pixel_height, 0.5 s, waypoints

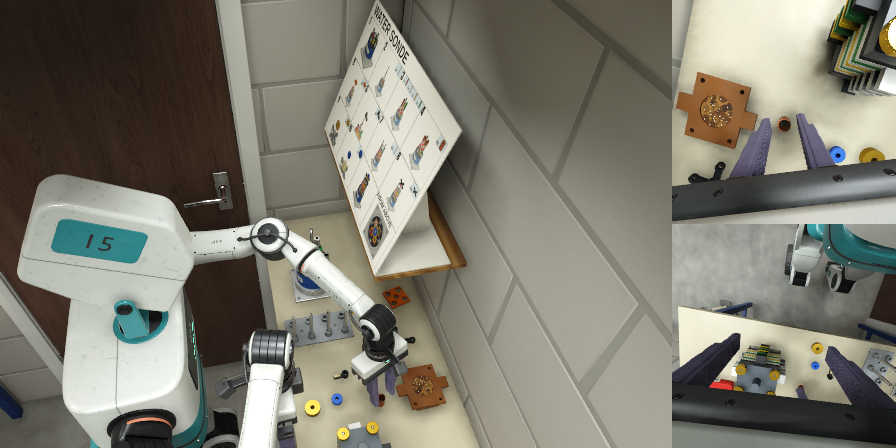R -98 992 436, 0 100 0, -25 0 97, 128. L 119 1201 592, 10 99 -14, -80 0 -60, 38. Base. Camera 1254, 0 72 70, 100 -1 0

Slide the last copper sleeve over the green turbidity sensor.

L381398028
